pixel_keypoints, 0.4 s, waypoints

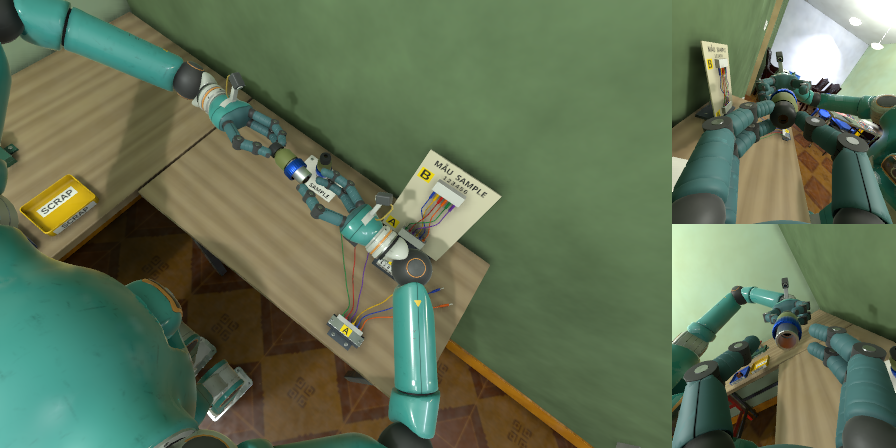R -38 -74 627, -74 -66 11, 47 -41 78, 54, tips 0 -36 146, 12 35 147, -12 35 147. L -125 -148 648, 75 63 -18, -55 46 -69, 19, tips 0 19 145, 12 -18 147, -12 -16 146. Camera 794, 12 -40 -91

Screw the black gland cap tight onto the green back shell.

R523500504465446512483430497t500507500i500495500m500495500 L393332500431388508440383492t500472486i500526488m500521491
